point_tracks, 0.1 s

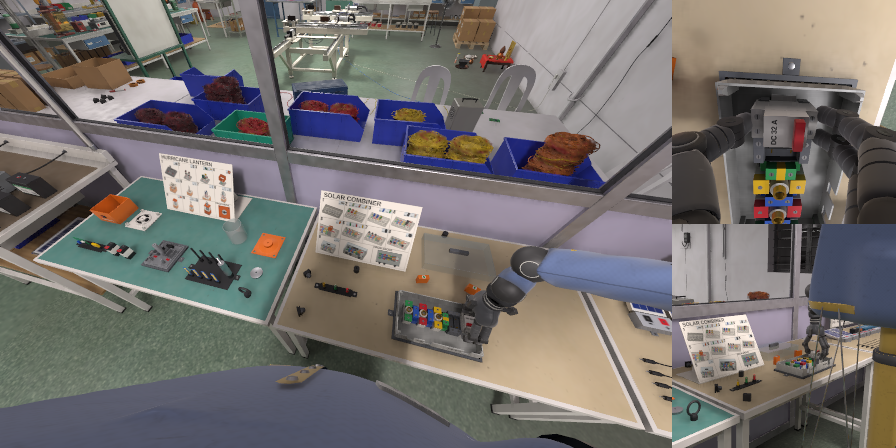R 475 358 807, 1 69 73, -24 71 -66, 69, tips 0 -46 176, 15 46 178, -15 46 178. Base. Camera 907, -1 -64 -77
0: (482.6, 308.8, 0.720)
1: (465.2, 310.4, 0.837)
2: (468.8, 335.2, 0.777)
3: (0.000, -0.046, 0.176)
4: (0.015, 0.046, 0.178)
5: (-0.015, 0.046, 0.178)
base: (0.000, 0.000, 0.000)

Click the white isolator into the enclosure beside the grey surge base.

0: (481.2, 310.0, 0.726)
1: (464.4, 313.3, 0.838)
2: (467.4, 333.9, 0.789)
3: (0.000, -0.011, 0.166)
4: (0.015, 0.017, 0.172)
5: (-0.015, 0.016, 0.172)
